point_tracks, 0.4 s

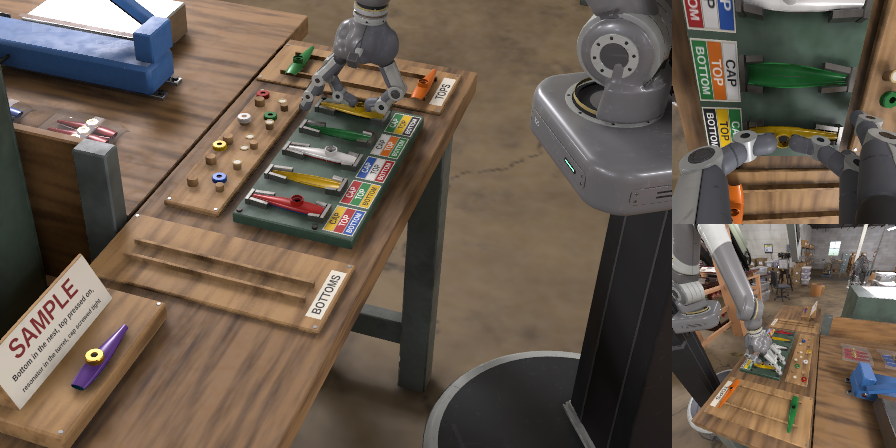R 44 -216 1870, -8 80 60, -93 -27 23, 13, tips 0 -21 158, 30 95 177, 0 16 160, -30 95 176. Base. Camera 976, 1 -80 -60
0: (365.7, 45.9, 1.799)
1: (367.6, 107.2, 1.866)
2: (350.5, 102.8, 1.874)
3: (0.000, -0.021, 0.158)
4: (0.030, 0.095, 0.177)
5: (0.000, 0.016, 0.160)
6: (-0.030, 0.095, 0.176)
base: (0.000, 0.000, 0.000)

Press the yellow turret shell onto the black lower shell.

0: (365.8, 46.2, 1.799)
1: (368.6, 107.7, 1.866)
2: (349.7, 102.8, 1.875)
3: (0.000, -0.023, 0.158)
4: (0.030, 0.094, 0.177)
5: (0.000, 0.018, 0.161)
